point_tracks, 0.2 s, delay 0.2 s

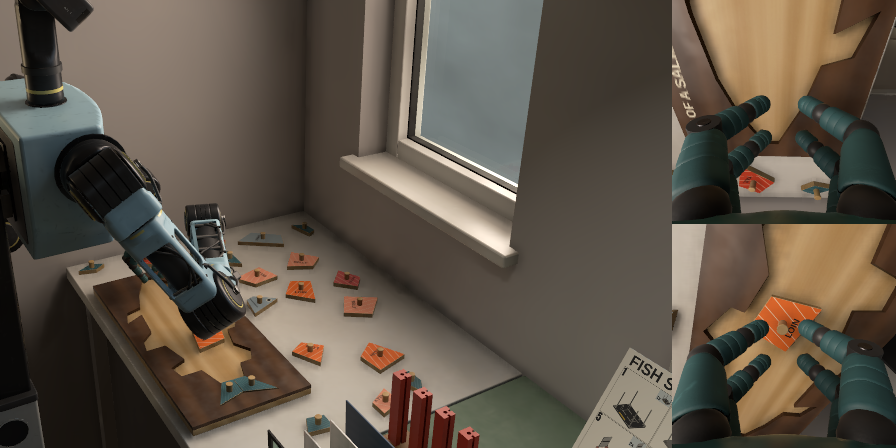R -276 190 1776, -3 90 44, -54 36 -76, 25, tips 19 -21 131, 19 20 131, -19 21 131, -19 -21 131. L -434 111 1930, -3 90 44, -84 22 -50, 23, tips 19 20 131, 19 -20 131, -19 -20 131, -19 19 131. Base. Camera 1872, 3 -90 -44
0: (203.8, 262.6, 1.723)
1: (212.8, 307.1, 1.793)
2: (199.0, 316.2, 1.759)
3: (0.019, -0.021, 0.131)
4: (0.019, 0.020, 0.131)
5: (-0.019, 0.021, 0.131)
6: (-0.019, -0.021, 0.131)
10: (144.7, 224.6, 1.877)
11: (139.7, 273.1, 1.919)
12: (157.3, 268.4, 1.941)
13: (0.019, 0.020, 0.131)
14: (0.019, -0.020, 0.131)
15: (-0.019, -0.020, 0.131)
16: (-0.019, 0.019, 0.131)
base: (0.000, 0.000, 0.000)

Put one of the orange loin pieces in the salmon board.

0: (201.6, 265.3, 1.731)
1: (210.4, 309.7, 1.800)
2: (197.2, 318.5, 1.767)
3: (0.019, -0.020, 0.131)
4: (0.019, 0.019, 0.131)
5: (-0.019, 0.020, 0.131)
6: (-0.019, -0.020, 0.131)
10: (144.7, 224.6, 1.877)
11: (139.7, 273.1, 1.919)
12: (157.4, 268.4, 1.941)
13: (0.019, 0.019, 0.131)
14: (0.019, -0.019, 0.131)
15: (-0.019, -0.019, 0.131)
